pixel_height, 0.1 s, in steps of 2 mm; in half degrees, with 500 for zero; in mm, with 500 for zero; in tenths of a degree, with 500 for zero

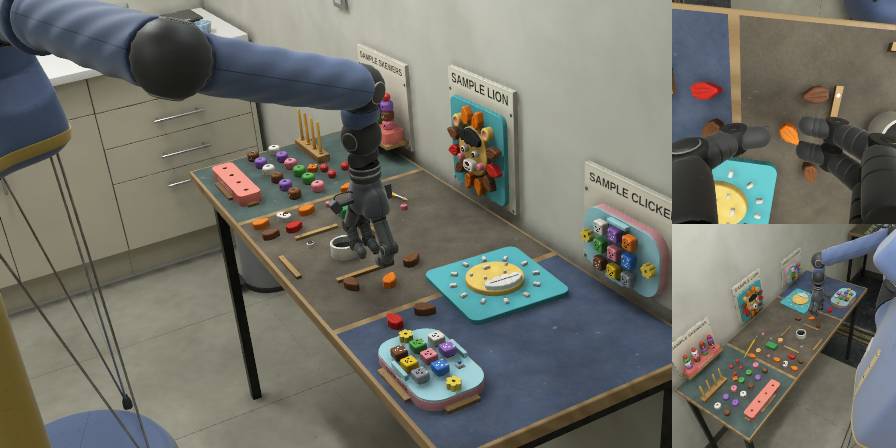R -20 857 1528, 0 100 0, -44 0 90, 27, tips 0 -25 159, 15 24 160, -15 24 160. Base. Camera 1735, -5 45 89, 99 11 0

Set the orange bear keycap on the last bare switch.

R366244439501500501499t500500500i500500500m500500500
